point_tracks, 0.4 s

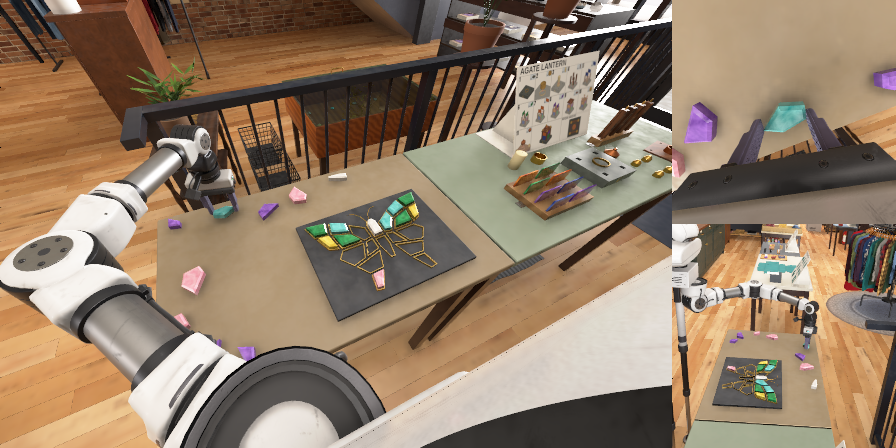R -332 -47 753, 0 65 76, -98 14 -12, 59. Base. Camera 573, 0 -65 -76
0: (207.2, 175.1, 0.662)
1: (236.3, 205.5, 0.758)
2: (208.8, 209.0, 0.748)
base: (0.000, 0.000, 0.000)

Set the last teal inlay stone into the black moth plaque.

0: (221.8, 167.2, 0.629)
1: (247.8, 198.2, 0.730)
2: (224.0, 205.5, 0.711)
